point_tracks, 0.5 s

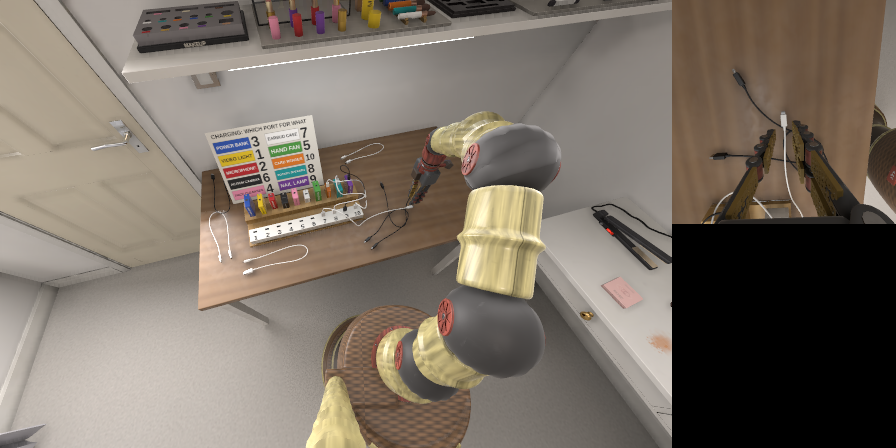R 322 -113 931, 0 51 86, 26 83 -50, 27. Base. Camera 826, 0 -51 -86
0: (422.3, 175.8, 0.828)
1: (410.1, 191.6, 0.943)
2: (415.0, 200.2, 0.920)
base: (0.000, 0.000, 0.000)

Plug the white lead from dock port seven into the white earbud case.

0: (422.4, 183.6, 0.875)
1: (410.9, 197.7, 0.989)
2: (415.6, 206.0, 0.966)
